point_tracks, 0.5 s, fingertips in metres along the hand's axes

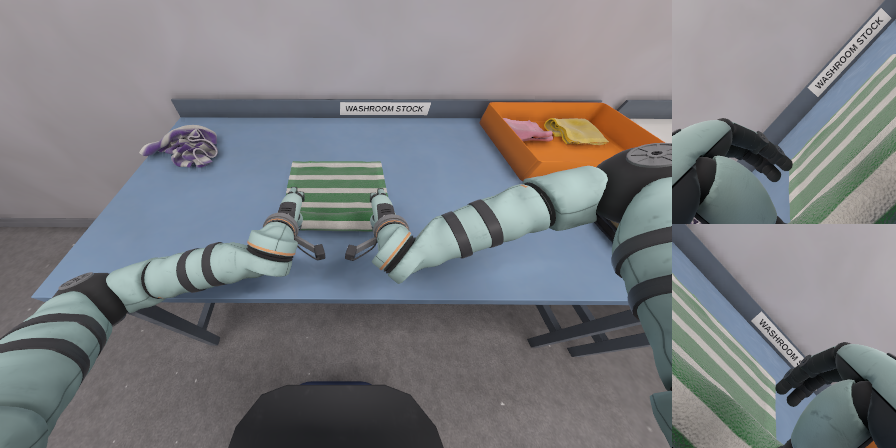R 94 -26 548, 1 12 99, 2 -99 12, 52, tips 13 7 105, 18 72 106, 3 72 105. L -89 -30 551, 2 11 99, -2 99 -11, 53, tips 12 -6 104, 18 -72 106, 3 -72 105. Base. Head 0 40. Camera 1278, 0 -60 -80
0: (383.3, 201.9, 0.429)
1: (373.5, 227.0, 0.544)
2: (373.5, 197.8, 0.553)
3 thumb: (0.013, 0.007, 0.105)
4 index: (0.018, 0.072, 0.106)
5 middle: (0.003, 0.072, 0.105)
10: (287.6, 200.5, 0.431)
11: (298.0, 225.7, 0.546)
12: (299.1, 196.3, 0.555)
13 thumb: (0.012, -0.006, 0.104)
14 index: (0.018, -0.072, 0.106)
15 middle: (0.003, -0.072, 0.105)
base: (0.000, 0.000, 0.000)
head: (0.000, 0.700)

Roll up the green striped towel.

0: (383.8, 213.4, 0.424)
1: (373.6, 235.1, 0.540)
2: (373.5, 205.5, 0.547)
10: (286.9, 212.1, 0.426)
11: (297.8, 234.0, 0.542)
12: (298.6, 204.1, 0.549)
